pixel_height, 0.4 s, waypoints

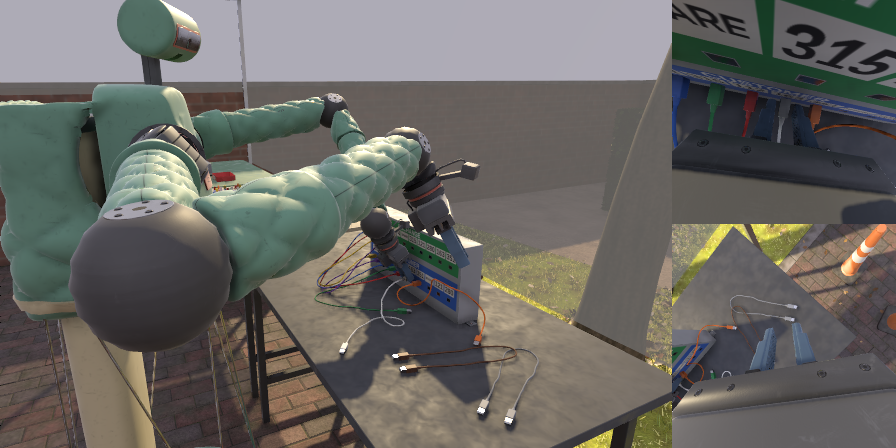R 215 275 732, 49 87 -9, -19 0 -98, 24. L 204 524 1245, 47 86 21, 41 0 -91, 24. Base. Camera 590, 0 28 96, 100 2 0

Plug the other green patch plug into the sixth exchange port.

R460256315 L401256132500519500500 B500500500
